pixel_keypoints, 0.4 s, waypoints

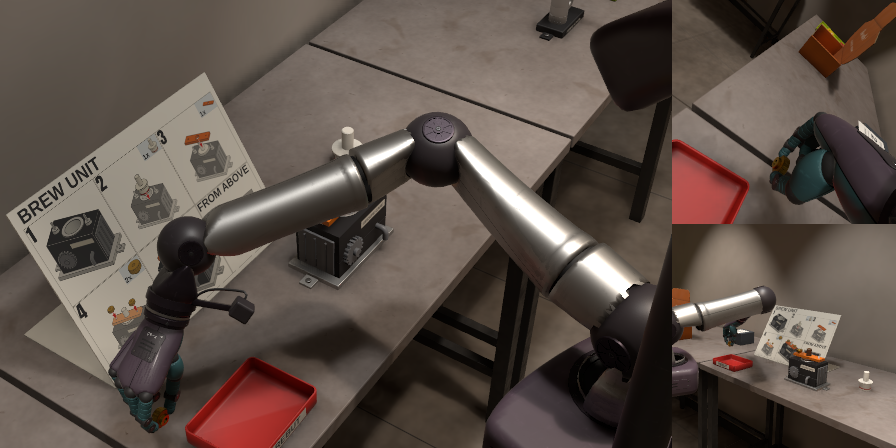R -232 253 1359, 1 75 66, -51 57 -64, 9, tips 15 30 124, 15 64 125, 7 44 66, -10 40 59, -21 40 53. Base. Camera 1167, 0 -75 -66

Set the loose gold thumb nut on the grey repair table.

R335600502353692497338700506t502519494i503482494m500501496r499502498l500501498 B500500500
